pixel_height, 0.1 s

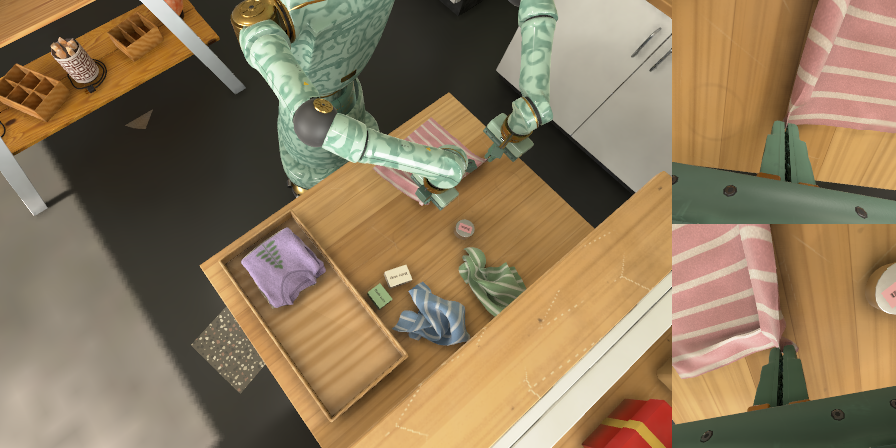R 230 953 422, 0 100 9, 61 7 -79, 2. L 418 954 547, -8 100 3, -61 -7 79, 2. Base. Camera 1011, -1 94 34, 100 1 0

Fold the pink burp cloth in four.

R429201059495500496499 L495158058495500496498 B500500500
